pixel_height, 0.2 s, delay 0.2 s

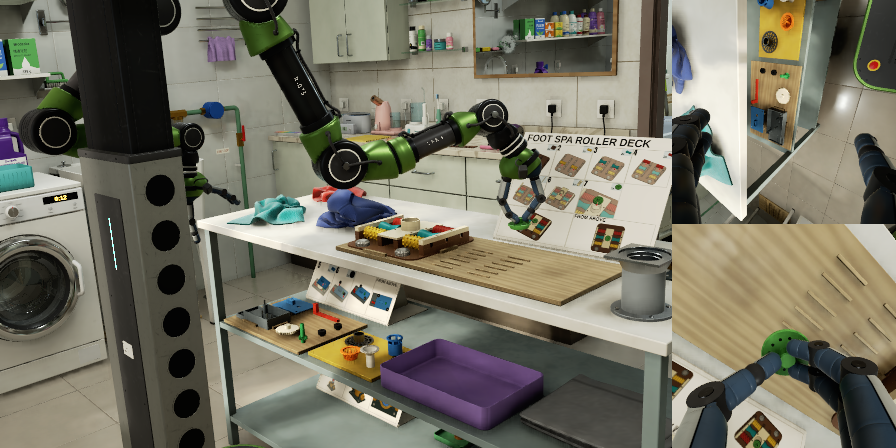R 389 385 1558, 0 100 0, -100 0 8, 5, tips 0 -11 144, 12 11 146, -12 10 146. L -351 412 1852, 40 85 35, -64 53 -56, 126, tips 0 75 145, 12 -74 147, -12 -74 147. Base. Camera 509, -2 24 97, 100 7 0

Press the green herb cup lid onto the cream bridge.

R475209124500501501495t500511495i500491497m500492497 L214218097500500500500i500500500m500500500 B500500500
